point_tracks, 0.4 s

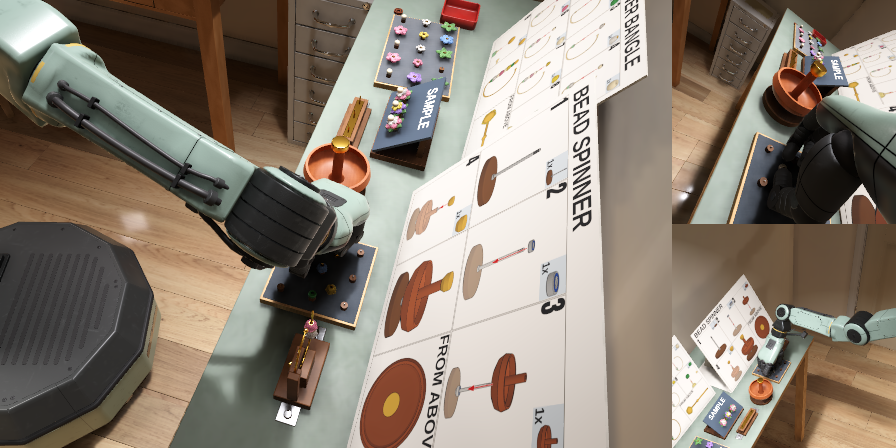R -28 39 700, -8 60 80, 47 -68 56, 4, tips 22 40 129, 24 73 131, 8 52 89, -14 49 80. Camera 598, 8 -60 -80
0: (319.4, 194.8, 0.604)
1: (309.7, 258.1, 0.693)
2: (318.4, 245.6, 0.706)
3: (0.022, 0.040, 0.129)
4: (0.024, 0.073, 0.131)
5: (0.008, 0.052, 0.089)
6: (-0.014, 0.049, 0.080)

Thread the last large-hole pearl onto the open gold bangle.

0: (319.5, 197.4, 0.607)
1: (309.8, 260.1, 0.697)
2: (318.5, 247.6, 0.710)
3: (0.022, 0.039, 0.129)
5: (0.008, 0.053, 0.089)
6: (-0.014, 0.049, 0.079)
